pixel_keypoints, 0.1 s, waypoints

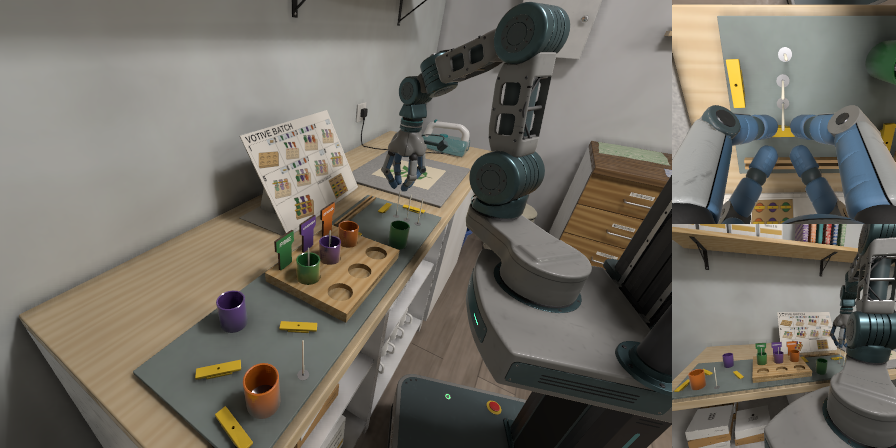R 198 -124 980, -5 86 51, -98 7 -21, 25, tips 0 -22 157, 22 0 157, 0 22 157, -22 0 157. Camera 520, 5 -85 -52

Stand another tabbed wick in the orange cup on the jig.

R571379500569438499558438501t500504500i495500500m500496500r504500500
